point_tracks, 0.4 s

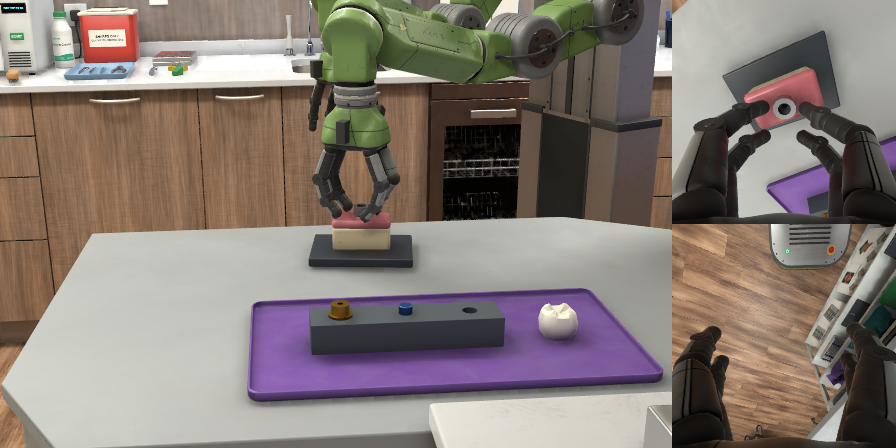R 4 -177 1645, 2 95 31, 46 27 -85, 126, tips 18 -74 147, 18 74 147, -18 74 147, -18 -74 147. L 29 -24 1260, 1 95 31, 89 13 -43, 30, tips 18 22 146, 18 -23 146, -18 -23 147, -18 23 147. Base. Camera 449, -1 -95 -31
0: (336.4, 65.4, 1.608)
1: (320.2, 122.7, 1.707)
2: (355.8, 136.5, 1.583)
3: (0.018, -0.074, 0.147)
4: (0.018, 0.074, 0.147)
5: (-0.018, 0.074, 0.147)
6: (-0.018, -0.074, 0.147)
10: (354.7, 124.4, 1.223)
11: (370.9, 208.2, 1.249)
12: (340.0, 204.0, 1.271)
13: (0.018, 0.022, 0.146)
14: (0.018, -0.023, 0.146)
15: (-0.018, -0.023, 0.147)
16: (-0.018, 0.023, 0.147)
base: (0.000, 0.000, 0.000)

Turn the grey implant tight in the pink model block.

10: (366.5, 124.4, 1.223)
11: (381.6, 203.5, 1.272)
12: (351.4, 208.6, 1.250)
13: (0.018, 0.023, 0.146)
14: (0.018, -0.024, 0.146)
15: (-0.018, -0.022, 0.147)
